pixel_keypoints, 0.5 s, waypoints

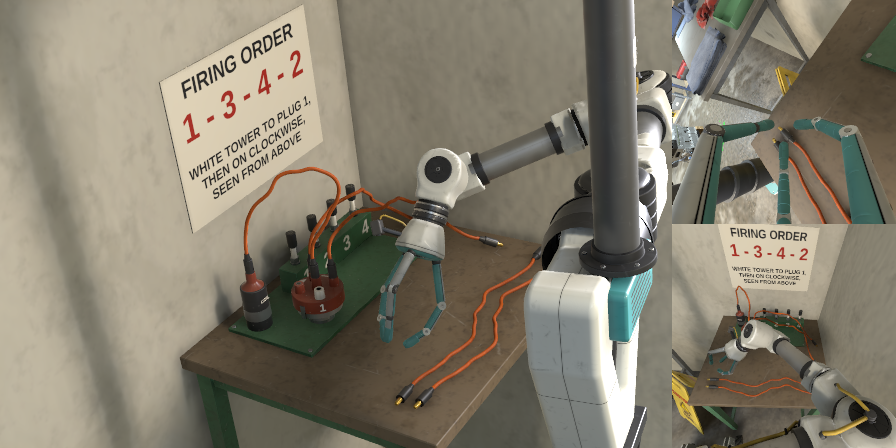R 98 191 1771, -29 95 -8, 43 20 88, 34, tips 0 -24 199, 20 12 199, -20 11 199. Base. Camera 1125, -13 -87 -48

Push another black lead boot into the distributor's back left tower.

R595615525565702512576717509i500500500m501500500 B500501500
